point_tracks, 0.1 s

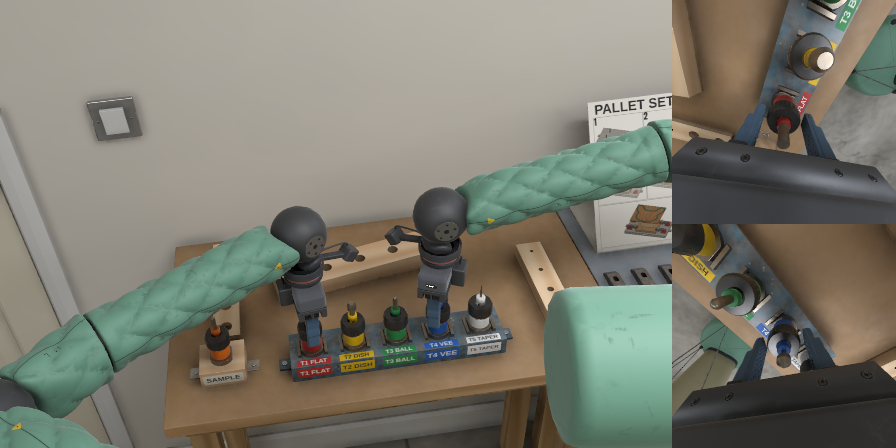R 177 147 1307, 6 77 63, 33 -61 72, 51. L -45 177 1294, 6 77 63, 26 60 -76, 51. Base. Camera 1041, -7 -77 -63
0: (438.6, 256.3, 1.231)
1: (432.1, 322.3, 1.282)
2: (441.7, 293.8, 1.333)
10: (302.6, 275.0, 1.219)
11: (313.6, 340.9, 1.267)
12: (304.0, 311.8, 1.322)
base: (0.000, 0.000, 0.000)

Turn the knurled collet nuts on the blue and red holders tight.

0: (438.1, 256.1, 1.231)
1: (434.4, 313.9, 1.296)
2: (438.7, 301.4, 1.318)
10: (302.6, 274.6, 1.219)
11: (310.9, 332.1, 1.283)
12: (306.7, 319.4, 1.306)
